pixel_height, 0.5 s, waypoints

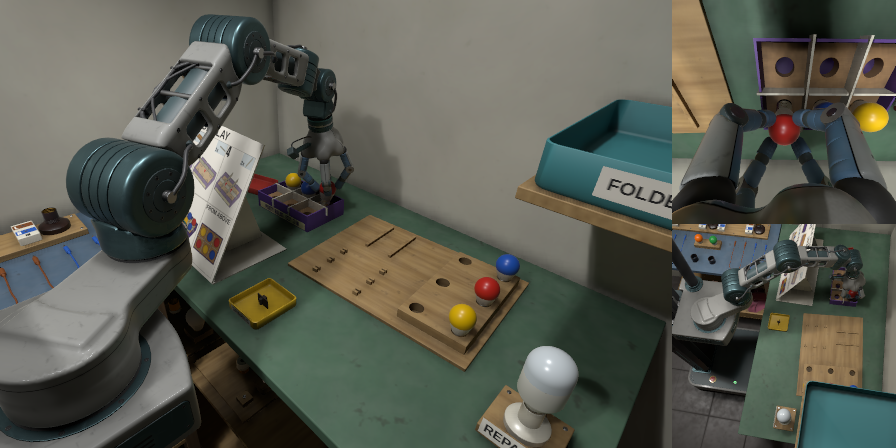R -11 445 950, 11 99 13, -4 -12 99, 36, tips 0 -28 157, 29 0 157, 0 28 158, -27 0 157. Base. Camera 533, 1 51 86, 100 -3 0

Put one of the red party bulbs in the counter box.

R326186078506500495485t500514494i482500493m499478490r515500494 B500500500
